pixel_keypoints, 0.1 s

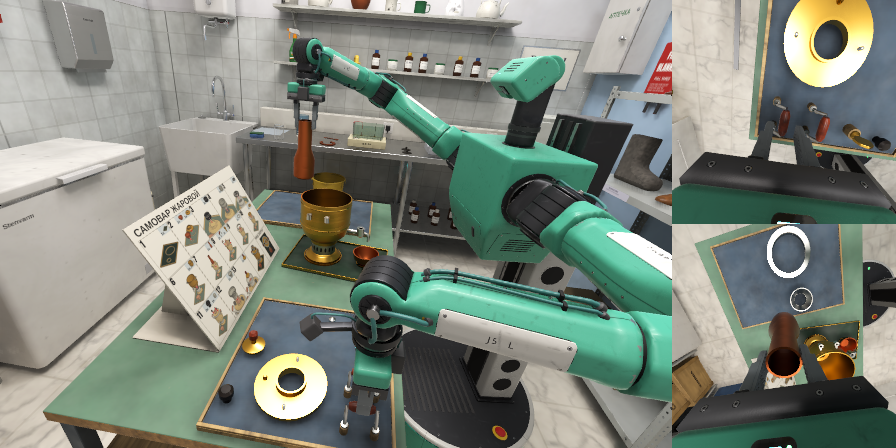R -99 -324 1018, -8 89 45, 98 16 -14, 45. L 45 270 494, -8 89 45, 13 -44 89, 30. Base. Camera 541, 8 -89 -44

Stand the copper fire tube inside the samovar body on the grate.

R477280438467343441484346442 L538671500528733499526776499
